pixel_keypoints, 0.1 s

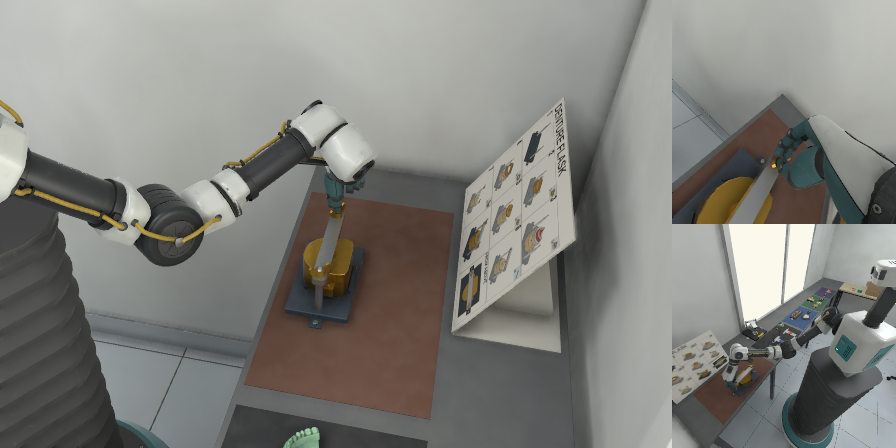R -1 -35 1359, -3 75 66, -2 -67 75, 1, tips 12 42 121, 23 56 124, 6 61 125, -10 41 59, -21 40 53. Base. Camera 999, 4 -75 -66

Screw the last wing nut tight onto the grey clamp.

R501396502496481499500466504t503493503i500502500m500500500r500500500l500500500 B500500500
